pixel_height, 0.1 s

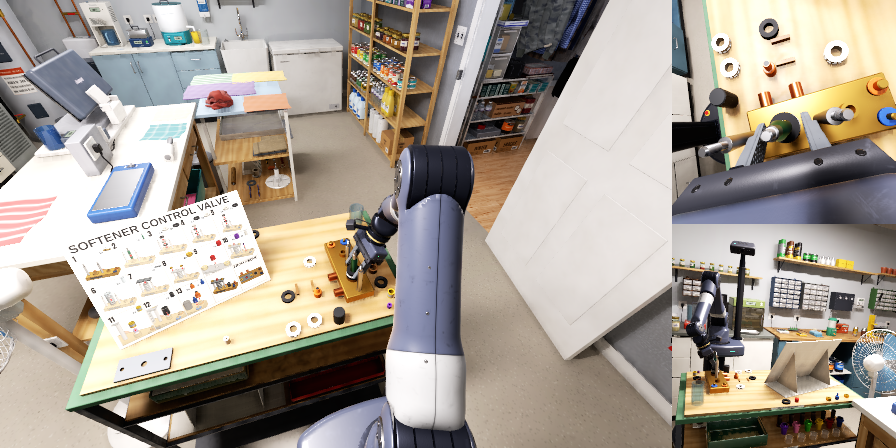R 53 673 532, -45 88 -15, -31 0 95, 48. Base. Camera 759, 0 68 73, 100 0 0

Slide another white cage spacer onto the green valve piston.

R353265096500500500506 B500500500
